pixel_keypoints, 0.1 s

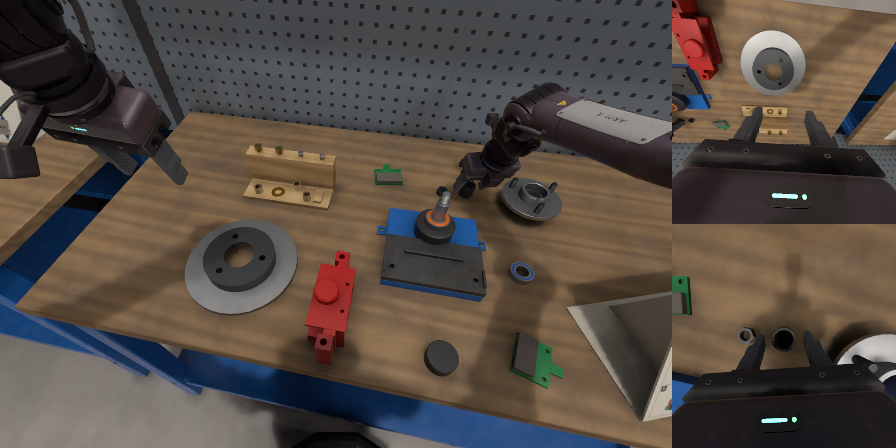R 334 -97 784, -3 34 94, 99 -8 6, 54. L -235 -71 402, 0 38 92, -98 -19 8, 61. Base. Head 0 50. Camera 580, 0 -63 -77

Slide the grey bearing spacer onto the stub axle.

R655406506618444505645441505 L247311499 B500500500
